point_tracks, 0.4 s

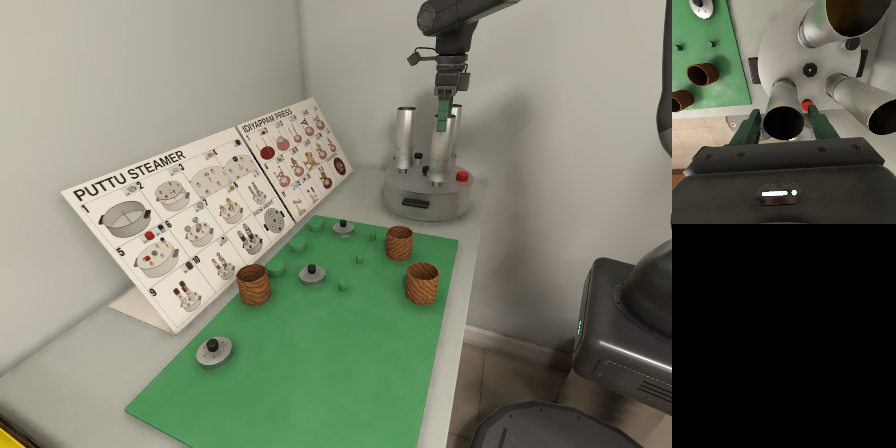R 268 -251 823, 5 86 50, 40 -48 78, 68. Base. Camera 468, -4 -86 -50
0: (449.1, 69.0, 0.763)
1: (440.3, 126.4, 0.789)
2: (445.3, 117.9, 0.857)
base: (0.000, 0.000, 0.000)

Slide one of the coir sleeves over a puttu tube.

0: (451.8, 38.6, 0.725)
1: (442.4, 99.8, 0.751)
2: (447.5, 93.2, 0.820)
